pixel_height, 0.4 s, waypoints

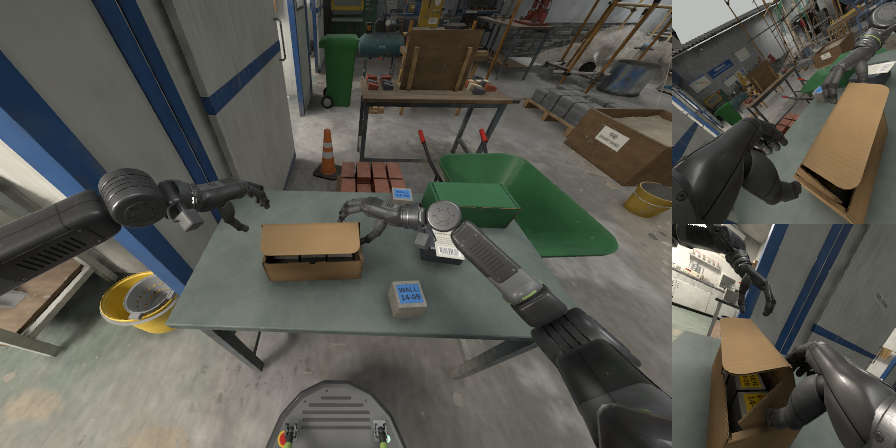R 45 447 398, -59 80 7, -69 -55 46, 66, tips 16 6 124, 21 86 125, 4 87 125, -12 87 122, -28 89 109. L -195 377 380, 25 95 21, -54 31 -78, 57, tips 15 -11 125, 21 -83 126, 4 -83 125, -13 -83 122, -27 -85 109. Base. Head 0 45. Camera 600, 0 73 68, 100 0 0

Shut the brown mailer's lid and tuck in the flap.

R351228153500500500496t500504500i500496500m500498500r500494500l500494500 L266215234489471515501t500500500i500500500m500500500r500500500l500500500 B500500500
